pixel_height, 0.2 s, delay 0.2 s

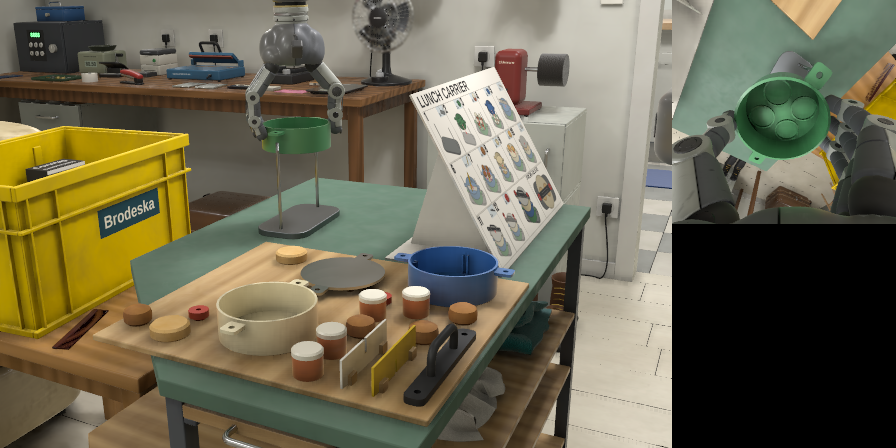R -79 227 1333, 0 100 0, -100 0 -10, 116, tips 0 -72 176, 30 60 178, 0 67 178, -30 60 178. Base. Camera 415, -1 30 95, 100 2 0

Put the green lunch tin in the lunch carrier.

R295132170500500500485t500527501i500485499m500483500r500486499 B500500500
